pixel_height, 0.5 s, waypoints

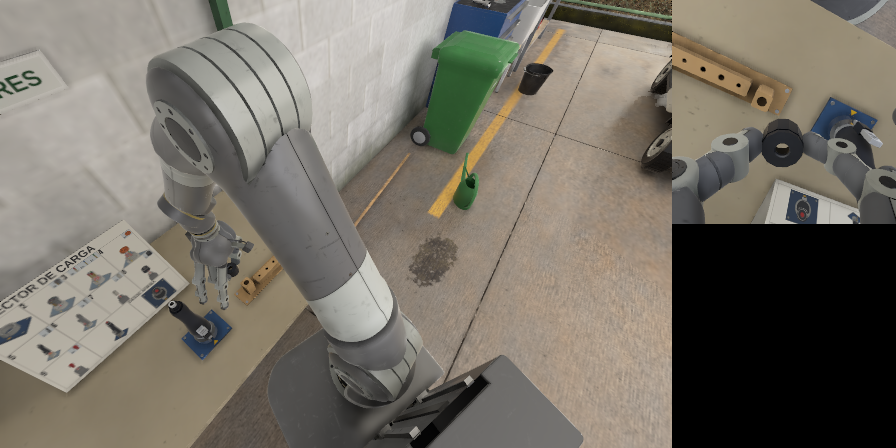R -295 700 375, 0 100 0, -24 0 -97, 29, tips 0 -29 175, 30 98 175, 0 24 177, -30 98 175. Base. Camera 942, 0 80 60, 100 0 0

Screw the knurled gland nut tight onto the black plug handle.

R181285276500463501485t500511496i500498501m500483494r500496501 B500500500
